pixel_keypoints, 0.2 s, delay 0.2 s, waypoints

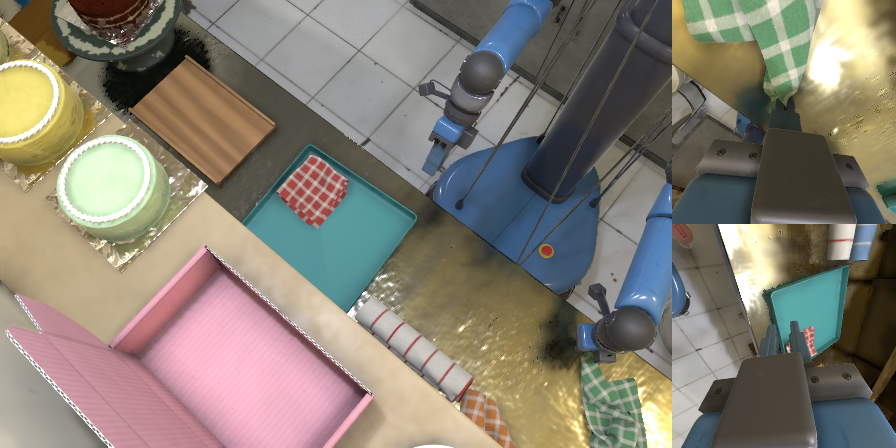R 201 -121 1180, -29 69 67, -53 46 -71, 19. L 525 255 1200, 6 33 94, -100 -4 7, 2. Base. Camera 2078, -5 -33 -94

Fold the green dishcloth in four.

R620341500599406500591417500 L769666497743678497751678497 B500500500
